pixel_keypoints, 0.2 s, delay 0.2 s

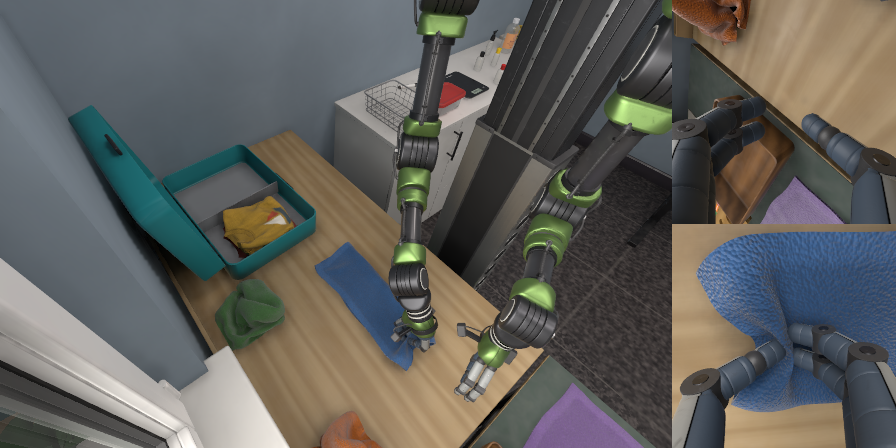R 199 313 948, -5 62 78, -61 -64 47, 1, tips 0 -7 140, 12 11 145, -12 12 145. L 288 360 775, -41 86 31, 39 -15 91, 30, tips 0 24 145, 12 -23 147, -12 -23 146. Base. Camera 942, 3 -64 -77

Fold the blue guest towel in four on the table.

R581642505572671507569665503t500521488i500479489m500479490 L657679500t500500500m500500500 B500500500
